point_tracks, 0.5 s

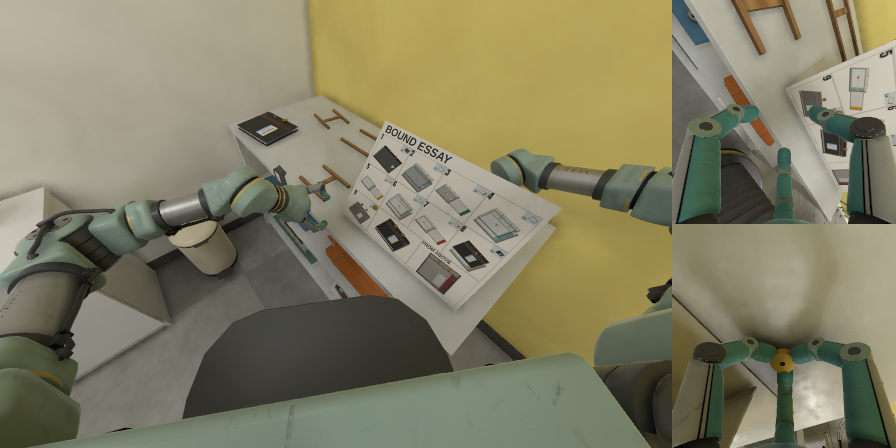R 405 27 693, 0 63 78, 93 29 -24, 17, tips 0 -18 131, 14 8 130, -13 9 130. L -49 -40 621, 50 8 86, 53 -82 -23, 64, tips 0 40 146, 35 -20 147, -35 -20 147. Base. Head -8 51. Camera 1340, 0 -63 -78
0: (486.0, 204.8, 0.600)
1: (459.5, 229.9, 0.697)
2: (472.2, 233.5, 0.689)
3: (0.000, -0.018, 0.131)
4: (0.014, 0.008, 0.130)
5: (-0.013, 0.009, 0.130)
10: (287.6, 201.4, 0.518)
11: (325.2, 195.8, 0.612)
12: (309.7, 221.1, 0.631)
13: (0.000, 0.040, 0.146)
14: (0.035, -0.020, 0.147)
15: (-0.035, -0.020, 0.147)
base: (0.000, 0.000, 0.000)
head: (-0.141, 0.889)

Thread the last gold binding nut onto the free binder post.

0: (505.4, 179.7, 0.539)
1: (476.2, 211.8, 0.635)
2: (484.7, 214.0, 0.630)
3: (0.000, -0.005, 0.123)
4: (-0.001, -0.001, 0.119)
5: (0.002, -0.003, 0.118)
10: (287.6, 201.4, 0.518)
11: (325.1, 195.8, 0.612)
12: (309.7, 221.1, 0.631)
13: (0.000, 0.040, 0.147)
